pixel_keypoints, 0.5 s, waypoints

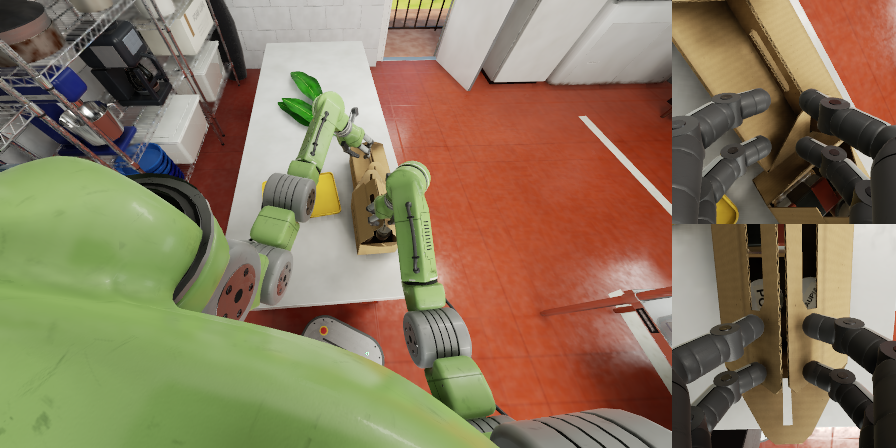R 152 -21 723, -1 27 96, 100 -7 3, 24, tips 18 -20 145, 18 20 145, -18 21 145, -18 -21 145. L 99 -274 842, 48 19 85, 82 25 -52, 18, tips 19 17 147, 18 -17 147, -18 -17 147, -18 17 147. Base. Camera 819, 0 -49 -87

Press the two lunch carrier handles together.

R555469500541489500550488500t500507500i500492500m500493500r500508500 L511365500531391496520390503t500500500i500500500m500500500r500500500 B500500500
